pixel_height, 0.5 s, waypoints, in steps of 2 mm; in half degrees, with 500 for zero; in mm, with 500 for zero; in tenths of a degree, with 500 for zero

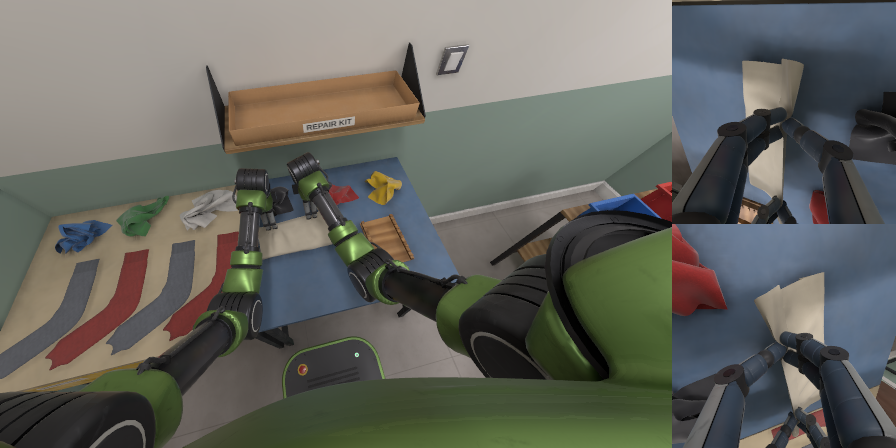R -90 734 494, 6 96 -27, 20 -28 -94, 0, tips 0 -6 146, 12 4 147, -12 5 147. L -229 742 453, 6 96 -27, -23 28 93, 0, tips 0 6 146, 12 -6 148, -12 -6 148. Base. Camera 1604, 0 85 52, 100 0 0

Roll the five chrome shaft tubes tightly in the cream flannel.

R310214425496500499501t500518490i500485492m500485492 L271224423497500499500t500481490i500515493m500516492 B500500500
